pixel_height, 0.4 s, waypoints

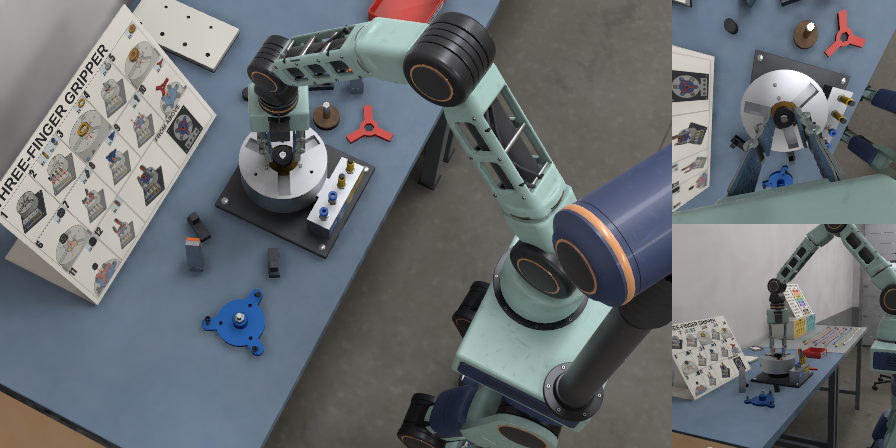R -76 1719 871, 0 100 0, 100 0 5, 35. Base. Camera 1849, 1 92 39, 100 -1 0

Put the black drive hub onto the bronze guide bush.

R282151124500499500465 B500500500
